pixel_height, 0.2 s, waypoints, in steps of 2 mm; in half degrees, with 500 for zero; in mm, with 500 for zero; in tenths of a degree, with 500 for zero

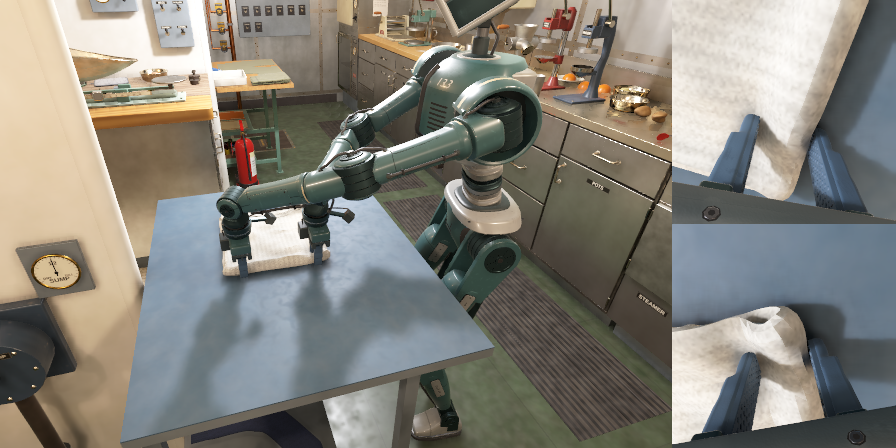R -56 652 907, -4 99 14, 28 14 -95, 38. L -244 653 855, -5 99 15, 29 15 -95, 38. Base. Camera 1490, 0 52 85, 100 0 0

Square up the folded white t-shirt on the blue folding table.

R314254418499500500496 L242266417500500499496 B500500500
